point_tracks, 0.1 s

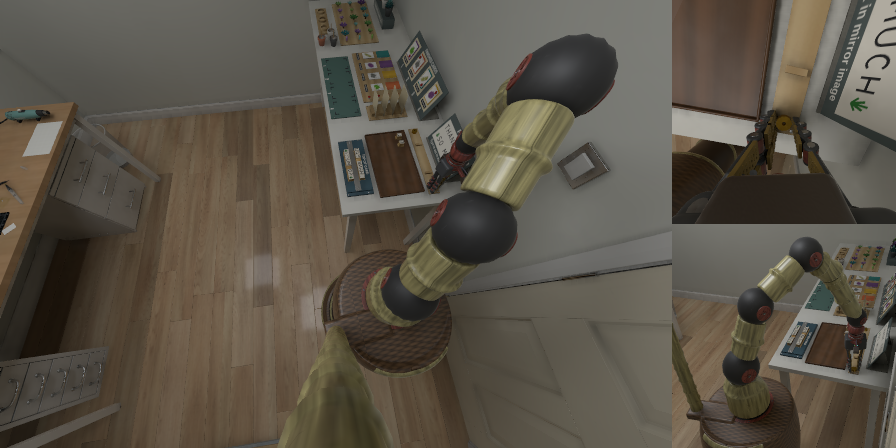R 429 -164 967, 1 36 93, 92 -36 13, 23. Base. Camera 870, 0 -37 -93
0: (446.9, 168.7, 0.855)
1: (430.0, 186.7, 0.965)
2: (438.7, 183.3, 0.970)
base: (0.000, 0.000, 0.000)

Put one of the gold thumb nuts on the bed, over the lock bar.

0: (447.4, 168.2, 0.851)
1: (431.1, 186.0, 0.961)
2: (437.8, 183.4, 0.966)
